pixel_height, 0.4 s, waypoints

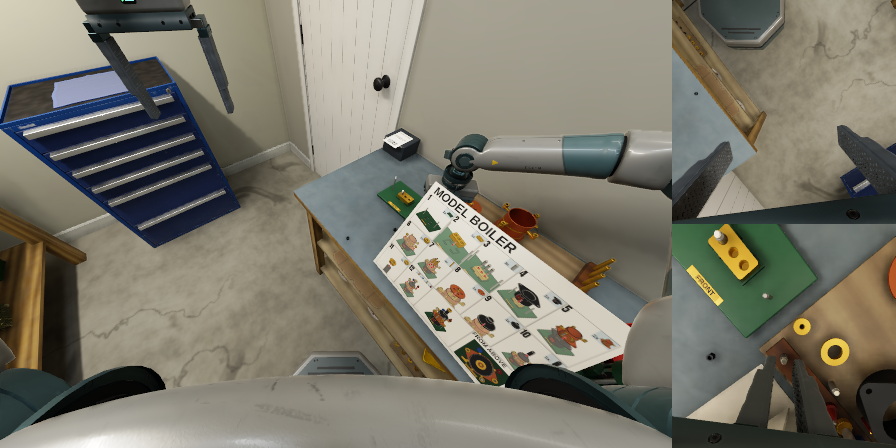R 320 589 454, 0 100 0, 98 0 -20, 21. L -278 214 436, 0 100 0, -99 0 -16, 128. Base. Camera 656, 0 80 59, 100 0 0

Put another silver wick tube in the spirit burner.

R428224036500500500500 L191106442500500500500 B500500500
